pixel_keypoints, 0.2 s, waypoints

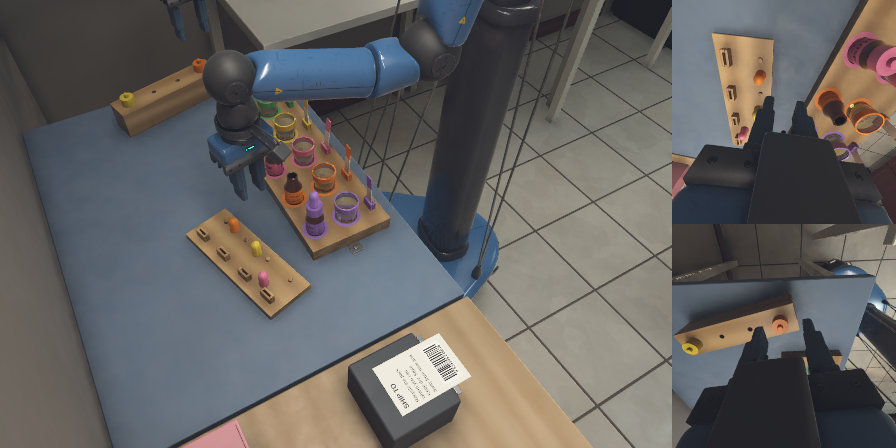R -313 -423 1184, 0 64 77, 79 -47 39, 46. L -149 -65 941, 0 63 78, 77 -49 40, 26. Base. Camera 792, 0 -63 -77

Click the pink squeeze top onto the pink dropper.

R344135500 L408405474428472476405492476 B500500500
